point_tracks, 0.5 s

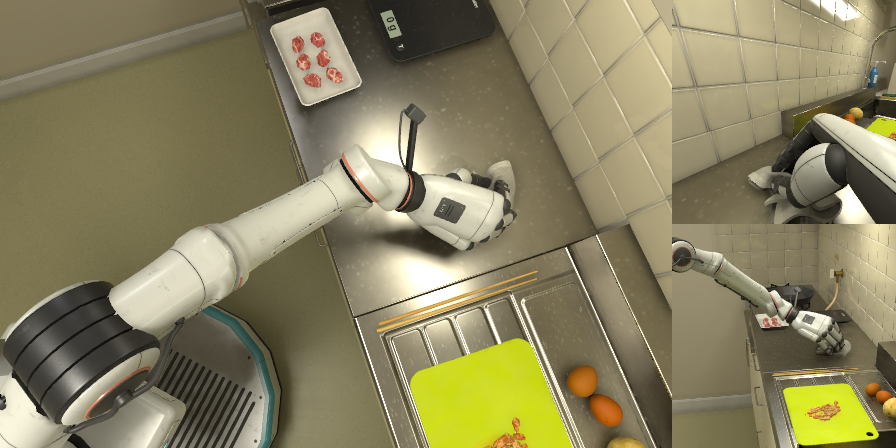R 278 -61 862, 54 -20 82, 76 55 -36, 4, tips 21 48 177, 31 71 178, 5 75 180, -17 74 171, -39 73 155. Camera 873, -1 -23 -97
0: (471.6, 199.8, 0.764)
1: (486.7, 185.0, 0.866)
2: (498.7, 192.1, 0.857)
3: (0.021, 0.048, 0.177)
4: (0.031, 0.071, 0.178)
5: (0.005, 0.075, 0.180)
6: (-0.017, 0.074, 0.171)
7: (-0.039, 0.073, 0.155)

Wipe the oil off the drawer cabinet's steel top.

0: (449.9, 147.4, 0.788)
1: (468.0, 139.4, 0.890)
2: (477.4, 144.8, 0.883)
3: (0.025, 0.084, 0.163)
4: (0.028, 0.052, 0.170)
5: (0.006, 0.062, 0.173)
6: (-0.017, 0.075, 0.172)
